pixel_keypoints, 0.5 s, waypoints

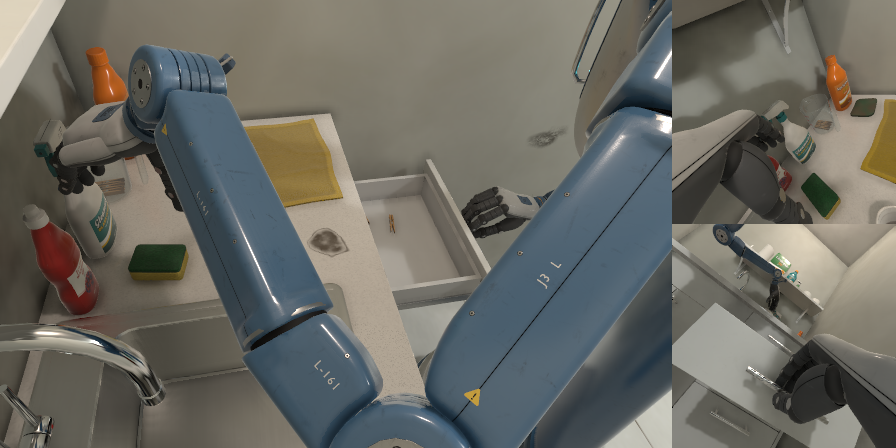R 392 23 1328, -80 51 31, -57 -49 -66, 10, tips 22 56 176, 29 87 179, 6 87 179, -18 87 173, -39 82 155. L -312 -60 722, -13 59 80, 94 34 -10, 131, tips 22 9 177, 30 -143 178, 6 -144 178, -18 -144 173, -39 -138 150. Camera 989, 3 -70 -71

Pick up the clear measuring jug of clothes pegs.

R692462487655502492649488482t499484501i501506499m500506499r500507499l500513500 L311337557362423590263393521t500501500i500499500m500500500r500501500l499496497
